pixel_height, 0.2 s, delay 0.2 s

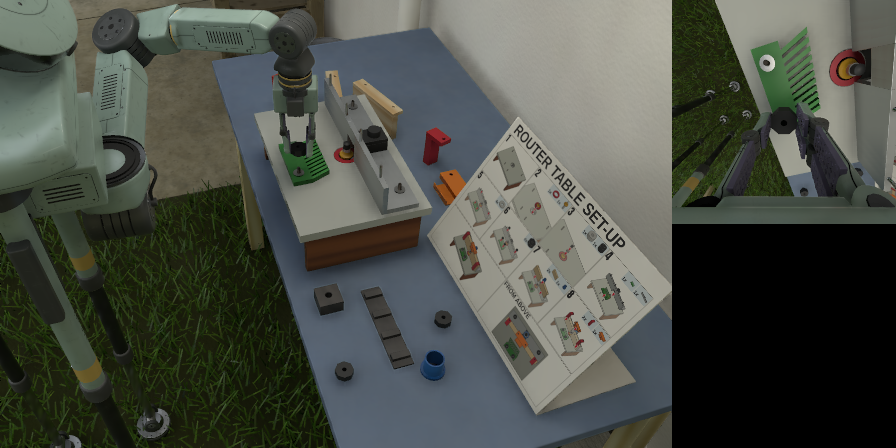R -73 828 1051, 0 100 0, 100 0 2, 31. Base. Camera 1030, 0 71 70, 100 -1 0

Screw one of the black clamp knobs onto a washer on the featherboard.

R288129200501488500491 B500500500
